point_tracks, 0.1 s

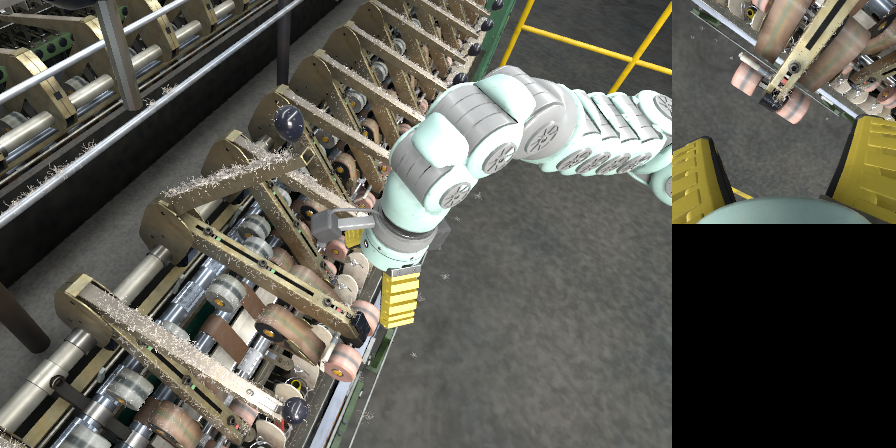R 46 69 532, -22 65 73, -33 -75 57, 80. Camera 1879, 12 -64 -76
0: (406.1, 214.4, 0.444)
1: (389.1, 314.5, 0.503)
2: (358.0, 247.2, 0.560)

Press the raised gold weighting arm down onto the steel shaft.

0: (398.9, 223.7, 0.452)
1: (365.5, 308.9, 0.518)
2: (349.2, 258.8, 0.558)
